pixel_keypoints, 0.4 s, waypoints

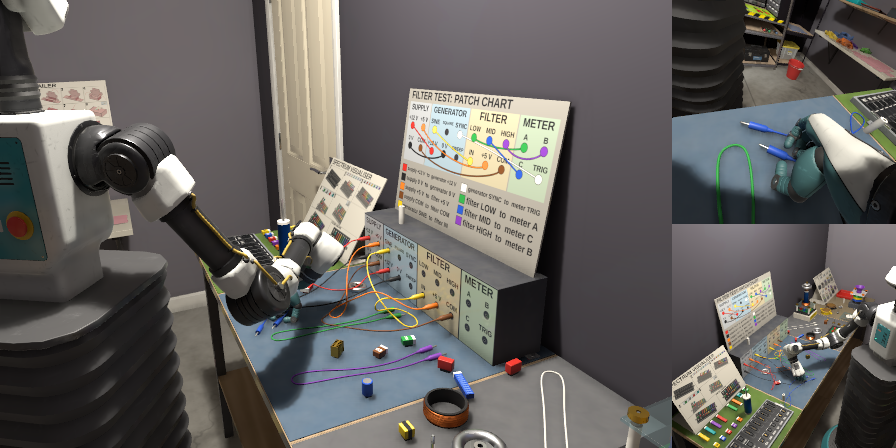R -143 252 1284, -8 100 3, -93 -9 35, 11, tips 17 29 106, 18 65 108, 6 43 74, -10 40 66, -21 39 59. Base. Camera 637, -3 -95 -32

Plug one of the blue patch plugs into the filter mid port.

R446581497450652496436649498t500500500i499499501m500500500r500500500l500500500 B500500500
